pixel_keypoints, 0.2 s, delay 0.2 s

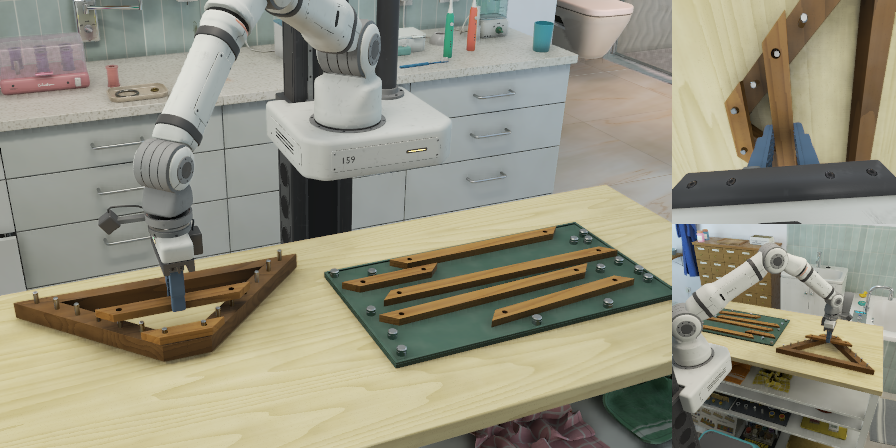R -249 115 1285, -1 89 45, -36 -42 83, 23. Base. Camera 746, 1 -89 -45

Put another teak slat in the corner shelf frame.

R335519504342624512340615497
